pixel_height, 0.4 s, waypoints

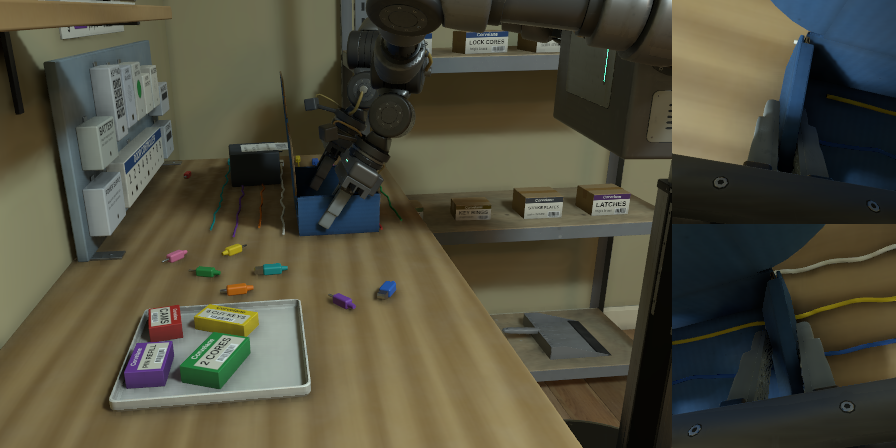R -49 331 1205, -52 85 -7, -9 3 100, 23. L -24 342 1002, -55 83 -5, -11 -1 99, 9. Base. Camera 371, -1 33 94, 100 2 0

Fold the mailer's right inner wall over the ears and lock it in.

R314183036503502497510 L323225016500501507491 B500500500
